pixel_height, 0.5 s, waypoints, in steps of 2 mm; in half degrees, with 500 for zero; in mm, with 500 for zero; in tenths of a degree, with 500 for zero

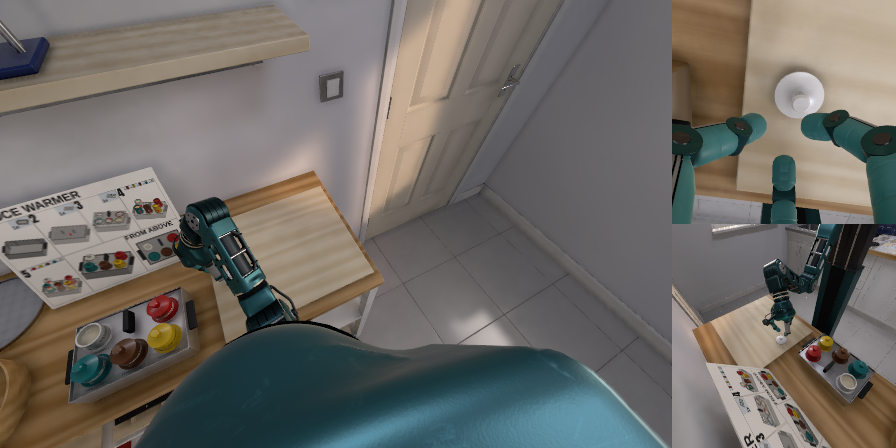R -332 638 299, 0 100 0, 99 0 11, 31, tips 0 -24 152, 20 12 152, -20 12 152. Base. Camera 1606, 0 82 58, 100 0 0

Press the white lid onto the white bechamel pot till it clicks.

R222264482500500500499t500500500i500500500m500500500 B500500500
